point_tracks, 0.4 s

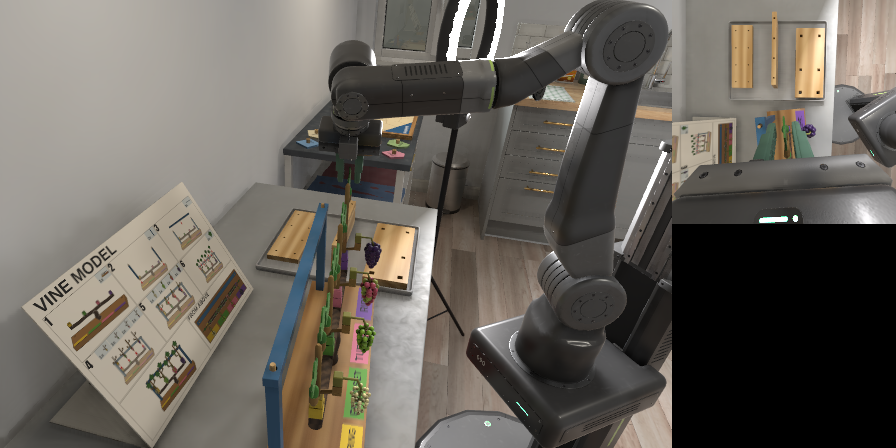R 26 -96 881, 0 66 75, 99 10 -8, 22. Base. Camera 692, 4 -86 -51
0: (349.9, 123.7, 0.791)
1: (337.8, 173.3, 0.883)
2: (358.7, 175.2, 0.879)
base: (0.000, 0.000, 0.000)

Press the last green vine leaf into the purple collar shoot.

0: (352.3, 100.3, 0.769)
1: (339.3, 154.0, 0.860)
2: (360.9, 155.4, 0.857)
